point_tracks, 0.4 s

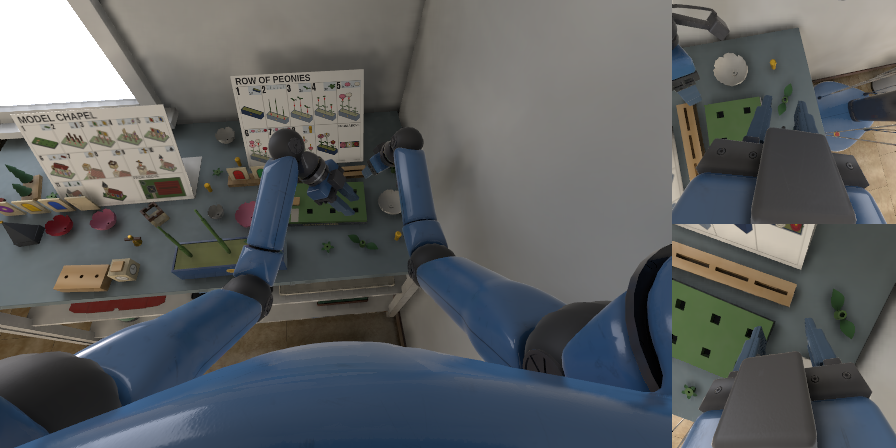R 123 -179 925, -24 11 97, 83 -50 26, 57. L 36 -51 734, 63 49 60, -28 86 -42, 34. Base. Camera 817, 0 -49 -87
0: (388.6, 155.6, 0.810)
1: (363.5, 173.3, 0.915)
2: (382.4, 162.7, 0.935)
10: (318.2, 175.5, 0.661)
11: (346.3, 212.2, 0.722)
12: (351.8, 194.6, 0.745)
base: (0.000, 0.000, 0.000)

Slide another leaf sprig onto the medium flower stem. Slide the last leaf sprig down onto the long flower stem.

0: (409.0, 148.5, 0.847)
1: (383.2, 158.8, 0.959)
2: (404.0, 153.0, 0.970)
10: (337.2, 198.5, 0.731)
11: (360.5, 234.1, 0.780)
12: (367.4, 218.4, 0.804)
